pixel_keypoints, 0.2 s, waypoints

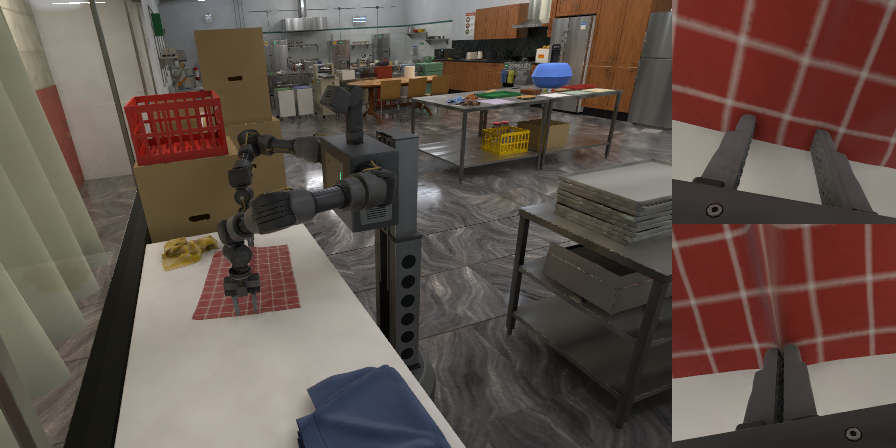R -364 83 1801, 8 96 27, -98 13 -17, 3. L -293 281 1380, 5 92 40, 99 -11 12, 46. Base. Camera 1604, -5 -92 -40

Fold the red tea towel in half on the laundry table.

R411487500418527501410528499 L405580501419625500402629501 B500500500
